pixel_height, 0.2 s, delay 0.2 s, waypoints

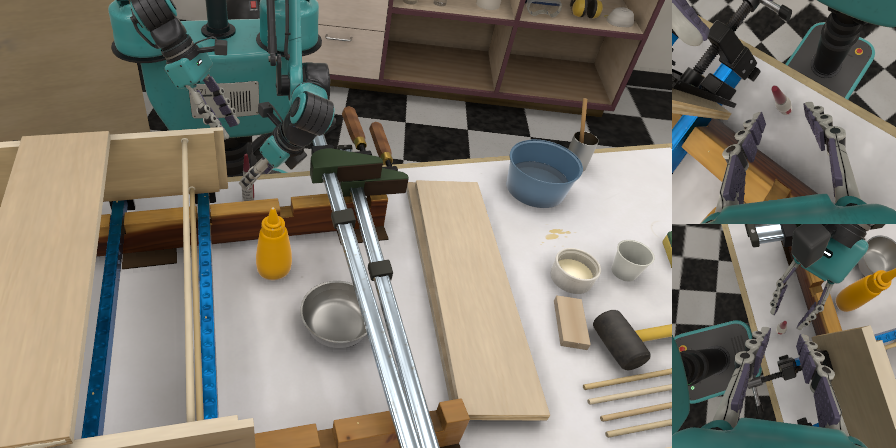R -189 699 1012, 47 87 -13, -28 0 -96, 42. L -122 804 982, -45 84 31, 56 0 83, 60. Camera 892, 4 69 72, 100 -6 0

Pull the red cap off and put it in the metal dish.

R235141154 L247183047500500501500
